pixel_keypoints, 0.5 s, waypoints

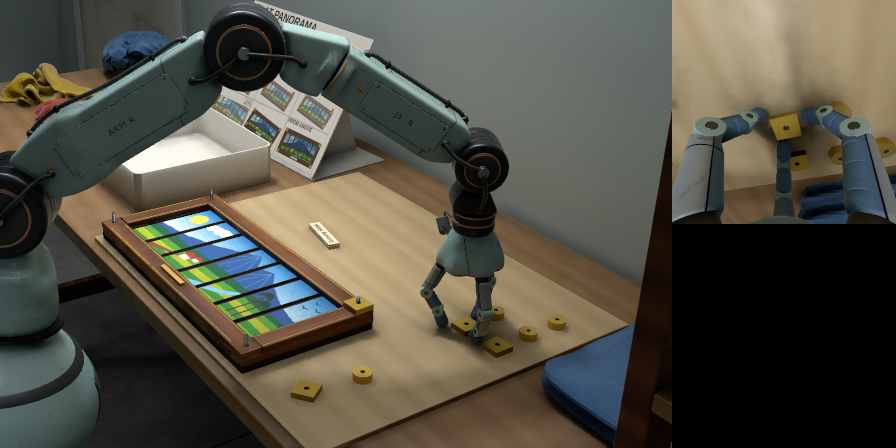R 188 141 1427, -2 90 43, 98 9 -16, 47, tips 0 -31 147, 27 16 146, -28 16 146. Base. Camera 1561, 2 -90 -43

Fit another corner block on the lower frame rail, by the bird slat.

R633536501613642500641647502t500509500i494497500m508496500 B500500500
